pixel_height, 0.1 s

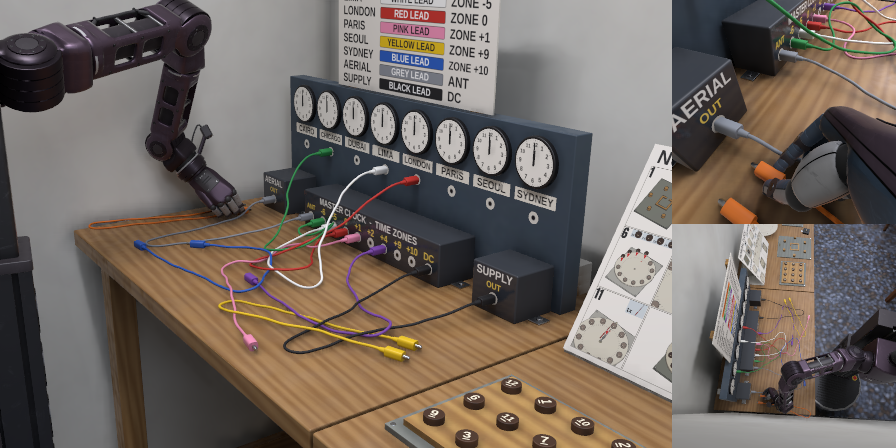R -203 479 1589, 36 76 54, 64 22 -74, 2, tips 13 29 105, 13 49 105, 5 37 59, -8 34 53, -17 33 48. Base. Camera 492, 0 31 95, 100 0 0

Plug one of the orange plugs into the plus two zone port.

R237209012500500500498t501516494i502485494m500500498r500500498l500500498
